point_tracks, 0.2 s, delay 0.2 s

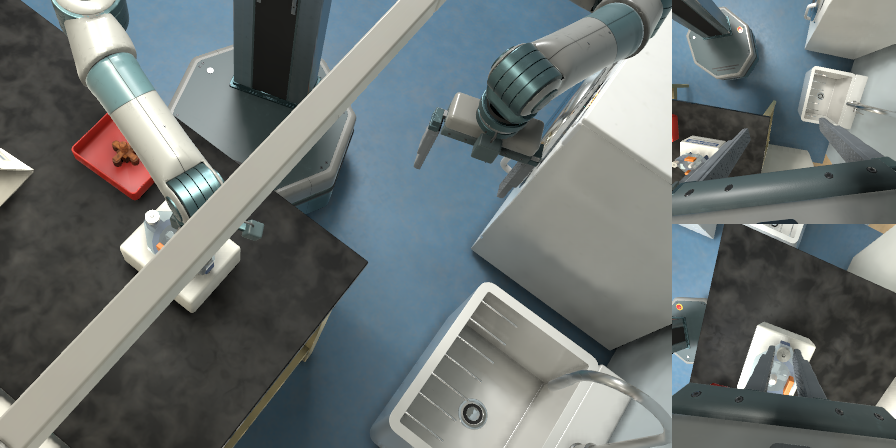R -227 57 1202, -13 38 92, -41 82 -40, 33. L 198 -79 1094, -13 38 91, 94 33 0, 128. Camera 1282, 13 -38 -92
0: (200.6, 230.7, 1.092)
1: (211.0, 243.2, 1.212)
2: (196.1, 269.2, 1.191)
10: (486.1, 134.7, 0.985)
11: (505.3, 188.3, 1.094)
12: (416.6, 157.2, 1.095)

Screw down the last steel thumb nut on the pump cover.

0: (200.6, 230.6, 1.092)
1: (195.5, 244.0, 1.208)
2: (211.7, 268.6, 1.196)
10: (486.1, 134.9, 0.985)
11: (505.2, 188.4, 1.094)
12: (416.5, 157.4, 1.095)
